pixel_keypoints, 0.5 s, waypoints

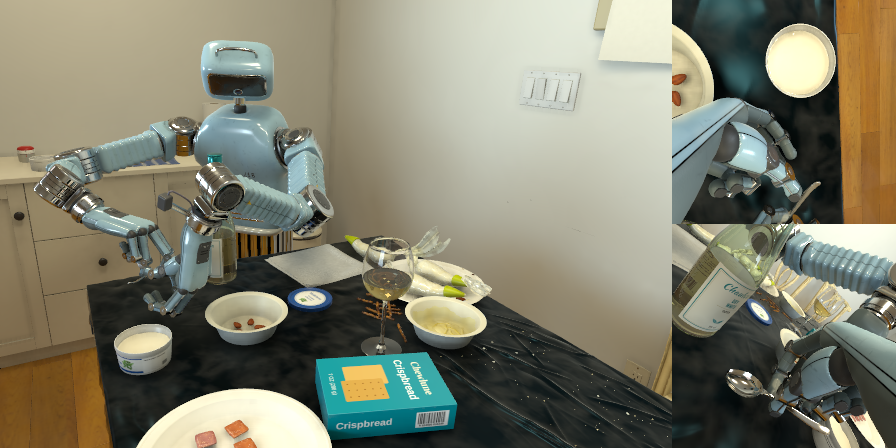R -384 97 992, 6 98 20, 99 -3 -14, 2, tips 16 75 126, 25 93 127, 7 94 127, -9 63 62, -21 62 55. L -353 114 920, -90 11 43, -15 -99 -6, 32, tips 16 -65 127, 25 -114 128, 7 -113 127, -9 -63 72, -21 -60 63. Camera 513, 4 -94 -33

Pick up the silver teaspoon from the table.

R308481501312566500319566501t500503499i500498500m500498500r499500501l501499500 L364583501315571502318605501t500501500i500500499m500500500r500500500l501500500
